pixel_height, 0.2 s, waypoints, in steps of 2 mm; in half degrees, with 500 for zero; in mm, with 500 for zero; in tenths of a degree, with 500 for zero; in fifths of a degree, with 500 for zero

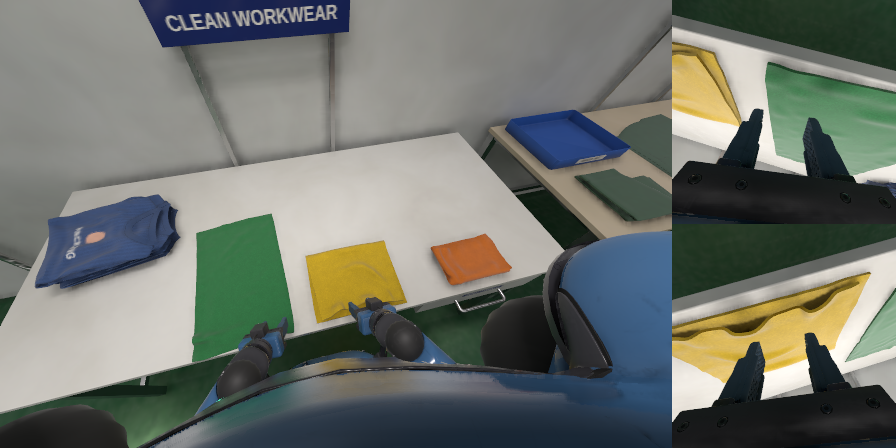R 73 701 200, -29 79 54, -95 -16 -27, 46. L -170 701 145, 3 79 61, -97 16 -16, 46. Base. Head -12 55. Camera 1597, 0 82 57, 100 0 0

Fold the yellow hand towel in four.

R360304447492501496503 L279317448500499501503 B500500500
